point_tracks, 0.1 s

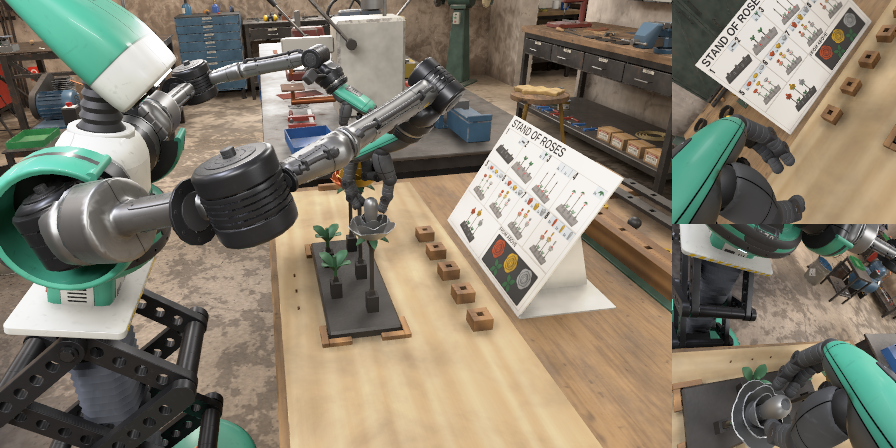R 57 -35 871, 5 90 44, -82 -22 53, 29, tips 14 25 124, 24 68 125, 6 69 126, -10 40 66, -21 39 59. L 58 -197 1271, 4 90 44, -95 -9 28, 30, tips 15 -24 124, 23 -69 125, 6 -69 125, -10 -40 66, -21 -39 60. Base. Camera 598, -4 -90 -44
0: (368.0, 131.0, 0.818)
1: (382.2, 204.8, 0.858)
2: (356.9, 198.9, 0.884)
3: (0.014, 0.025, 0.124)
4: (0.024, 0.068, 0.125)
5: (0.006, 0.069, 0.126)
6: (-0.010, 0.040, 0.066)
7: (-0.021, 0.039, 0.059)
10: (357.7, 91.0, 1.218)
11: (348.9, 140.7, 1.278)
12: (369.1, 141.8, 1.264)
13: (0.015, -0.024, 0.124)
14: (0.023, -0.069, 0.125)
15: (0.006, -0.069, 0.125)
16: (-0.010, -0.040, 0.066)
17: (-0.021, -0.039, 0.060)
base: (0.000, 0.000, 0.000)

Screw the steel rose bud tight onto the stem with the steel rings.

0: (368.0, 130.6, 0.819)
1: (381.5, 204.3, 0.859)
2: (357.6, 198.7, 0.884)
3: (0.015, 0.027, 0.124)
4: (0.024, 0.066, 0.125)
5: (0.006, 0.066, 0.125)
6: (-0.010, 0.040, 0.065)
10: (357.7, 91.0, 1.218)
11: (348.8, 140.8, 1.278)
12: (369.1, 141.8, 1.264)
